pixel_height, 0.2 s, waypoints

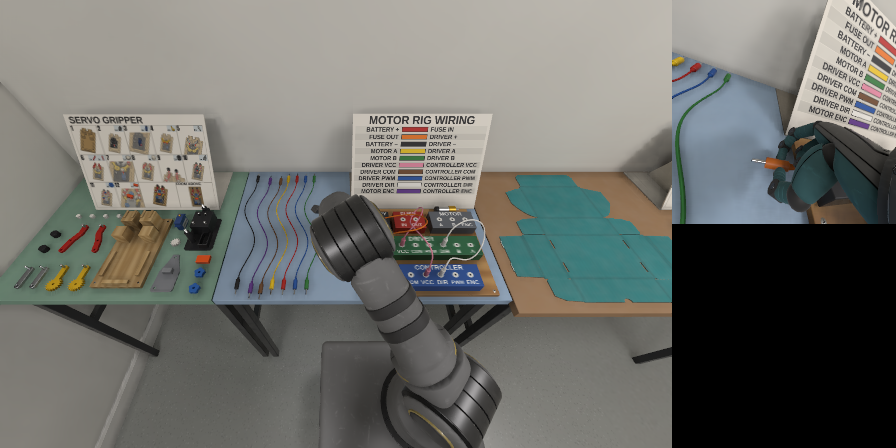R 20 677 541, -25 95 16, 53 0 85, 1, tips 13 27 91, 20 45 92, 5 37 56. Base. Head 0 52. Camera 703, 0 79 62, 100 0 0

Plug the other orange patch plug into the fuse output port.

R341219030500500500499t502510495i498492495m500500498 B500500500
